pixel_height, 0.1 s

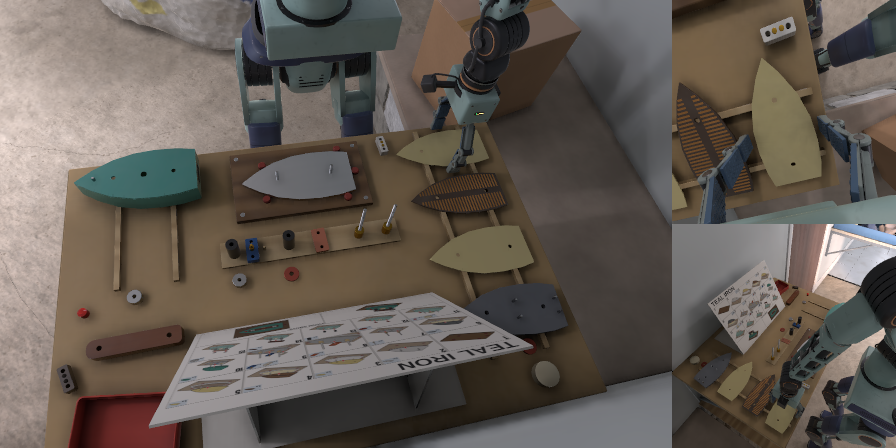R 289 724 571, 0 100 0, -19 0 98, 105. Base. Camera 747, 7 89 46, 100 -7 0

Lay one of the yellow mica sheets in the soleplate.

R445144023500500500483 B500500500
